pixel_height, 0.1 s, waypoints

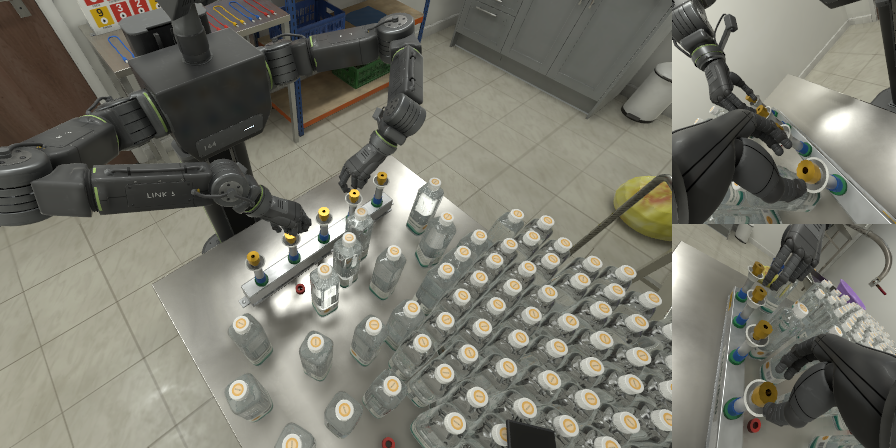R -90 628 423, 0 100 0, 100 0 10, 36, tips 12 15 104, 20 63 105, 6 64 105, -8 34 55, -18 33 50. L 64 614 550, 0 100 0, 88 0 48, 37, tips 13 -14 105, 20 -64 106, 5 -64 105, -8 -34 55, -18 -33 50. Base. Camera 823, 2 82 57, 100 -3 0

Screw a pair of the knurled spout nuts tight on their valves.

R289231177500501501500t500501500i500500500m500500500r500500499l501500499 L355182208500500500501t500500500i500500500m500499500l500500498 B500500499
